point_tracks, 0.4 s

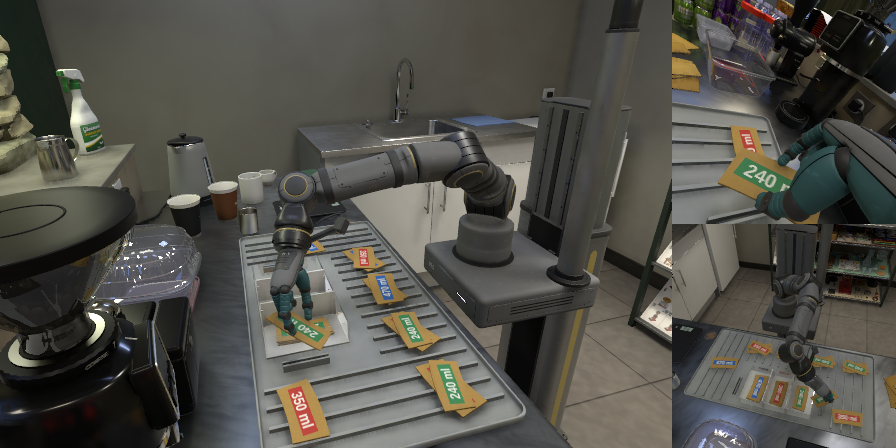R -58 156 668, 25 95 19, -46 29 -84, 21, tips 13 16 105, 13 63 105, 5 37 54. Base. Camera 509, -3 -92 -40
0: (278.2, 250.0, 0.645)
1: (305.6, 313.9, 0.685)
2: (291.8, 326.5, 0.650)
3: (0.013, 0.016, 0.105)
4: (0.013, 0.063, 0.105)
5: (0.005, 0.037, 0.054)
base: (0.000, 0.000, 0.000)

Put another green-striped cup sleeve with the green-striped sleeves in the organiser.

0: (282.2, 236.1, 0.675)
1: (300.1, 294.6, 0.730)
2: (299.0, 302.8, 0.706)
3: (0.014, 0.026, 0.103)
4: (0.014, 0.053, 0.104)
5: (0.005, 0.038, 0.053)
